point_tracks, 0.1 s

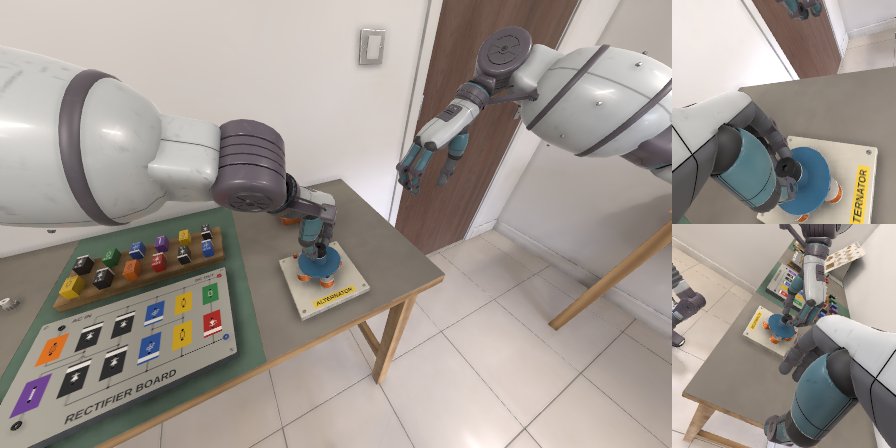R 214 -97 521, 0 78 63, -93 23 -29, 60, tips 21 18 153, 30 98 155, 5 99 154. L -40 47 480, -1 78 63, -36 58 -73, 20, tips 20 -37 152, 29 -80 155, 6 -74 153. Base. Head -20 39. Camera 432, 0 -78 -63
0: (442.8, 127.1, 0.445)
1: (440.9, 178.2, 0.532)
2: (412.9, 184.3, 0.509)
3: (0.021, 0.018, 0.153)
4: (0.030, 0.098, 0.155)
5: (0.005, 0.099, 0.154)
10: (313.6, 197.1, 0.405)
11: (312.3, 251.0, 0.465)
12: (320.3, 238.9, 0.495)
13: (0.020, -0.037, 0.152)
14: (0.029, -0.080, 0.155)
15: (0.006, -0.074, 0.153)
base: (0.000, 0.000, 0.000)
head: (-0.354, 0.677)

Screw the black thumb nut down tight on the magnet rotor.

0: (442.8, 127.2, 0.445)
1: (441.0, 178.2, 0.532)
2: (413.0, 184.4, 0.509)
10: (313.1, 196.9, 0.405)
11: (312.3, 248.1, 0.472)
12: (320.4, 241.7, 0.487)
13: (0.022, -0.047, 0.150)
14: (0.030, -0.070, 0.152)
